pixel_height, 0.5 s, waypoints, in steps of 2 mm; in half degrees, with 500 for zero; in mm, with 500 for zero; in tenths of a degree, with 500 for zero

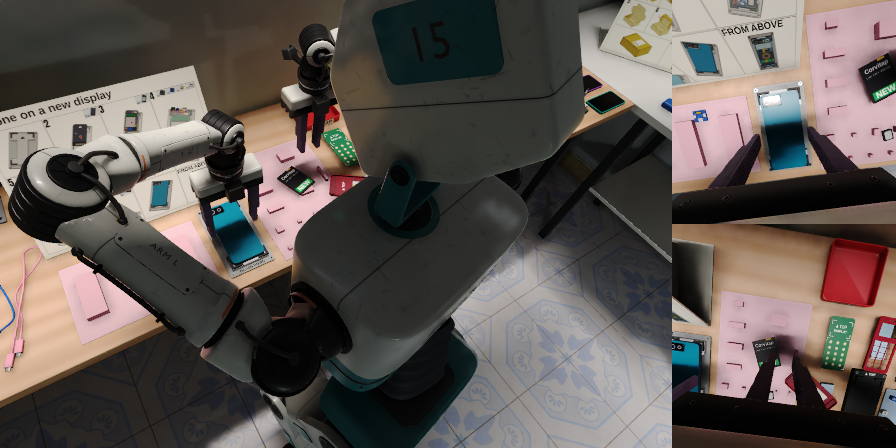R 22 740 760, 0 100 0, 85 0 53, 30. L -132 788 552, 0 100 -1, 85 0 53, 85. Base. Camera 1665, 10 81 58, 99 -12 0

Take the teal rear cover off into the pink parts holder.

R307143463500500500500 L233223435500500500500 B500500500
